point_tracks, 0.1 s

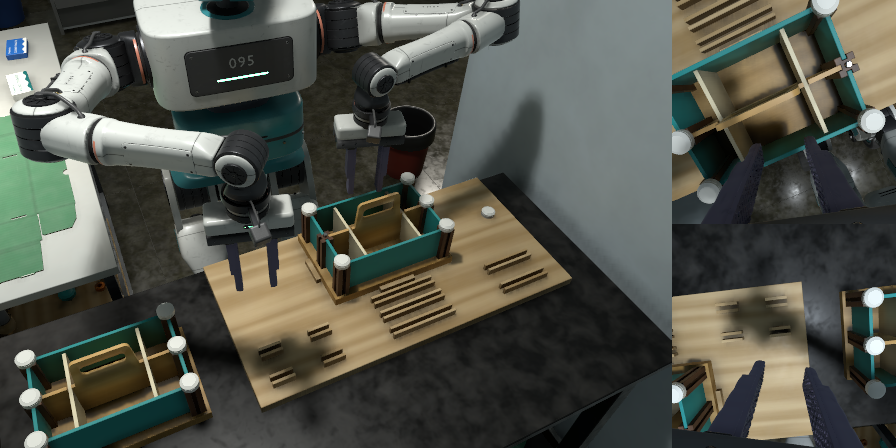R -132 92 975, -2 69 72, -98 12 -14, 44. L 58 -80 1208, -3 69 72, -99 9 -13, 48. Base. Camera 986, 2 -69 -72
0: (249.3, 228.5, 0.889)
1: (274.4, 275.8, 0.980)
2: (235.6, 280.8, 0.970)
10: (367.5, 137.6, 1.122)
11: (347.1, 185.6, 1.204)
12: (379.4, 182.8, 1.213)
base: (0.000, 0.000, 0.000)

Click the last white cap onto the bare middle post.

0: (249.4, 228.4, 0.888)
1: (274.5, 275.7, 0.979)
2: (235.6, 280.7, 0.970)
10: (393.1, 134.6, 1.133)
11: (371.4, 181.0, 1.218)
12: (403.9, 180.9, 1.220)
